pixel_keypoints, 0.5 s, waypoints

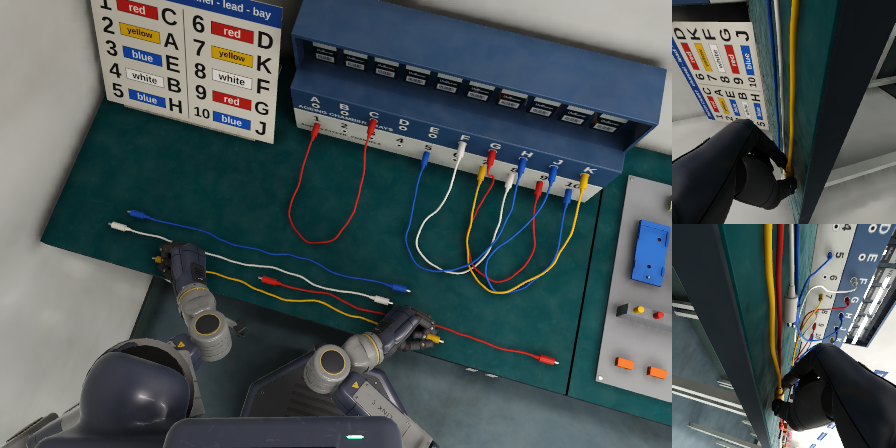R 177 216 1119, 80 37 46, 30 -93 22, 0, tips 14 37 124, 16 59 127, 7 44 71, -10 40 64, -21 39 57. L -338 73 1167, -79 -8 61, -28 93 -23, 1, tips 14 -34 124, 16 -57 127, 6 -43 72, -10 -40 64, -21 -40 57. Base. Camera 1148, -1 -28 -96

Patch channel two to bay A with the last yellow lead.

R536632472586661476587644476t502512496i503484494m500500495r500500495l500500497 L372554473331547476334536475t502488496i502513495m500500494r500500495l500499496 B500500500
